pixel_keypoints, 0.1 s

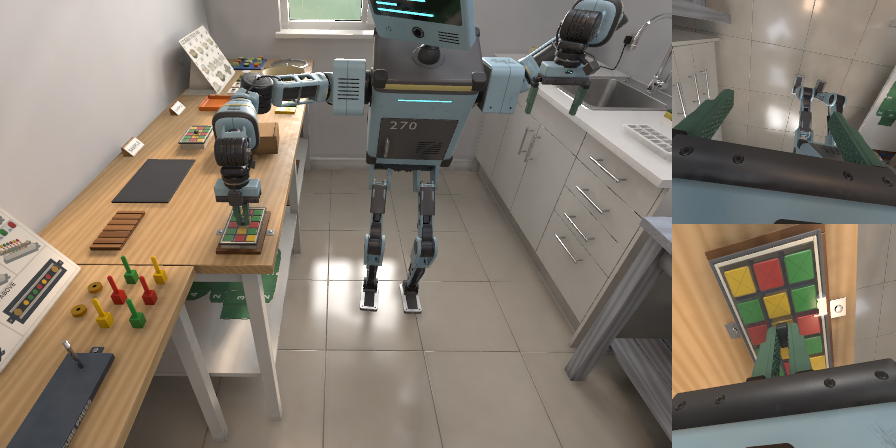R -258 -11 1055, -1 79 61, 100 2 0, 11. L 594 -316 1051, -1 80 60, -100 -4 5, 110. Base. Camera 675, 1 -80 -60

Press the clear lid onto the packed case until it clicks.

R401438501403493501410494501 L728260500 B500500500
